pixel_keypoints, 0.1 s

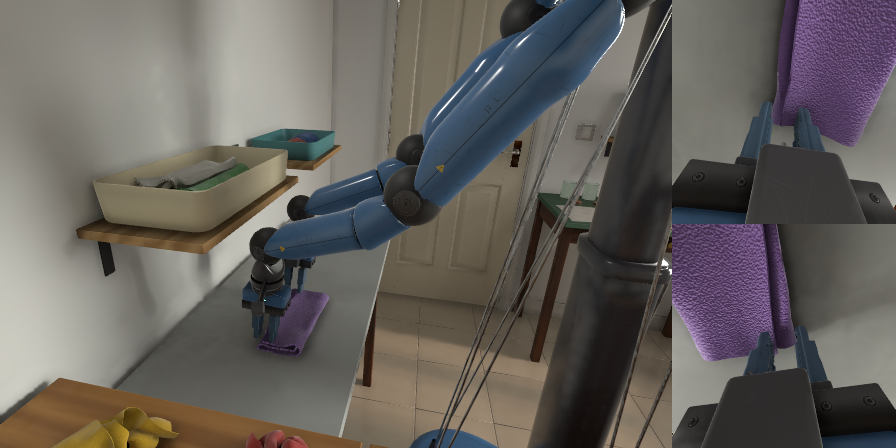R -116 172 1074, -12 94 32, -97 -18 17, 26. L -159 245 876, -10 90 42, 97 18 -16, 26. Base. Camera 577, 2 -94 -35

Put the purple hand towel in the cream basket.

R461530498464592499449586499 L431593499437662500418654499 B500500500
